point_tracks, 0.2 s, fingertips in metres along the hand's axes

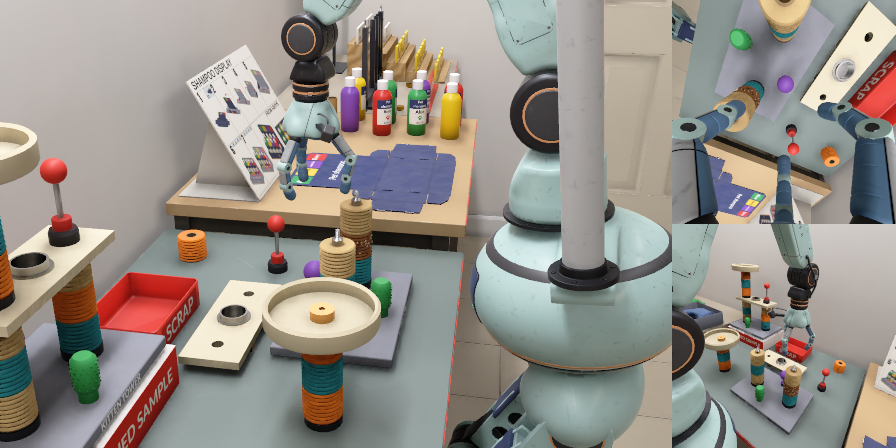R -41 -69 1323, 0 92 40, -98 -8 18, 89, tips 0 -56 147, 44 25 146, -44 25 147. Base. Camera 706, 0 -92 -40
0: (310.1, 114.6, 1.275)
1: (342.2, 184.9, 1.313)
2: (280.2, 180.6, 1.332)
3 thumb: (0.000, -0.056, 0.147)
4 index: (0.044, 0.025, 0.146)
5 middle: (-0.044, 0.025, 0.147)
base: (0.000, 0.000, 0.000)

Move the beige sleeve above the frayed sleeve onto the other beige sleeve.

0: (337.4, 109.8, 1.297)
1: (367.9, 178.7, 1.335)
2: (308.4, 175.1, 1.355)
3 thumb: (0.000, -0.055, 0.147)
4 index: (0.039, 0.023, 0.146)
5 middle: (-0.039, 0.023, 0.146)
